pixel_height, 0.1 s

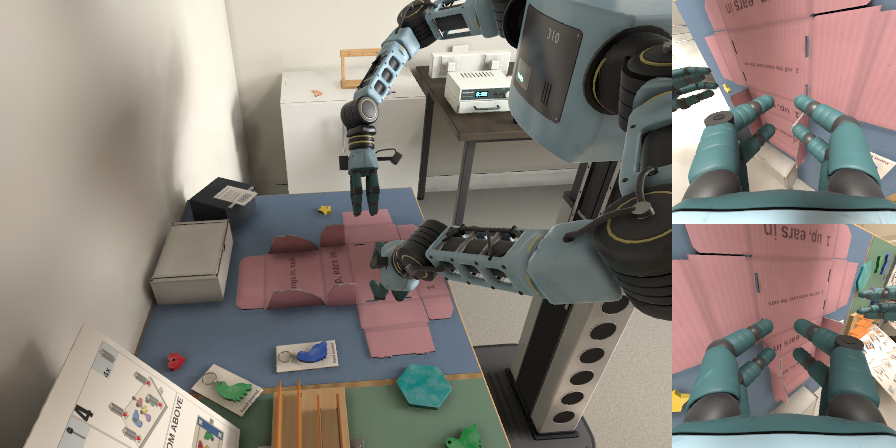R 53 602 882, 4 78 -63, 7 -63 -78, 20, tips 18 -19 131, 19 18 131, -19 18 131, -19 -18 131. L 76 597 656, -21 76 61, -5 61 -79, 20, tips 19 18 132, 19 -18 131, -19 -18 131, -19 18 131. Base. Camera 690, -1 59 81, 100 2 0

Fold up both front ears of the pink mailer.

R396203081500499499501t500500500i500500500m500500500r500500500 L425282084501500486501t500500500i500500500m500500500r500500500 B500500500
